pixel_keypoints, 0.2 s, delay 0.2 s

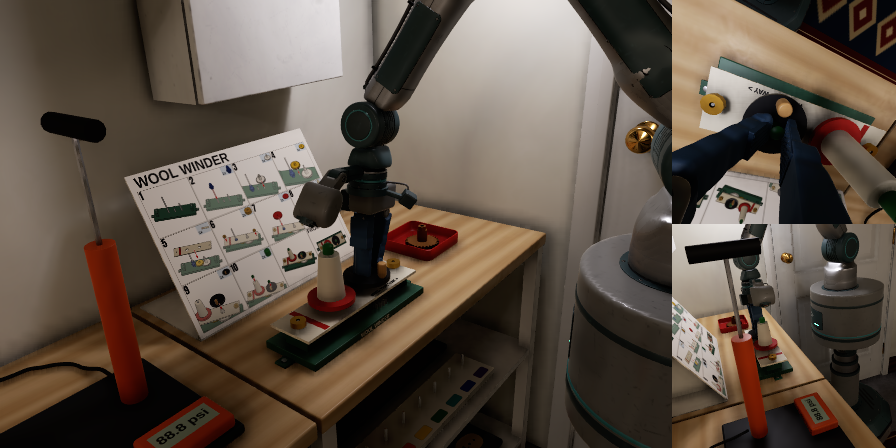R 49 76 974, -3 96 27, -59 20 -78, 16. Base. Camera 517, -6 -93 -37

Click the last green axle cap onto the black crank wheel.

R530468502531563498523569506 B500500500
